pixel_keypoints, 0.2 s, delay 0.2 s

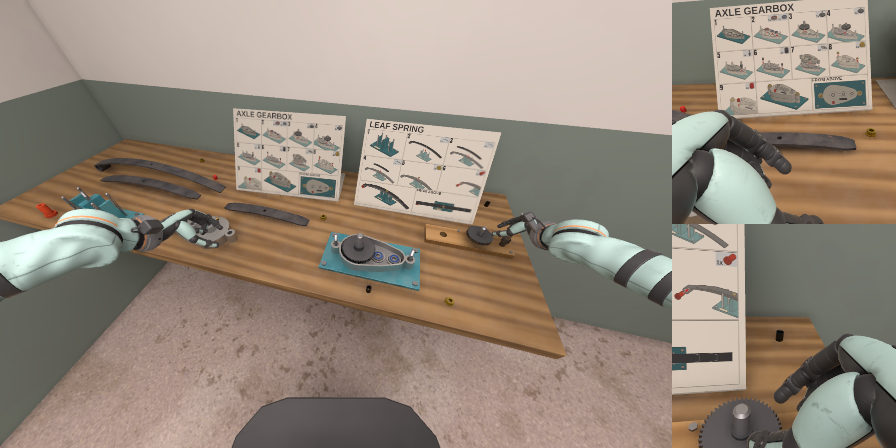R 464 16 657, -43 23 87, 71 -51 48, 17, tips 13 19 105, 13 60 106, 5 37 62. L -273 24 524, 63 44 64, 18 72 -67, 25, tips 13 -13 104, 13 -65 106, 5 -36 62. Base. Head 0 41. Camera 588, 0 -69 -73

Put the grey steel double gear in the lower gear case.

R696494565647513558651506551t500501500i500499500m500500500 L321476500378524505382506496t500500500m500500500 B500500500
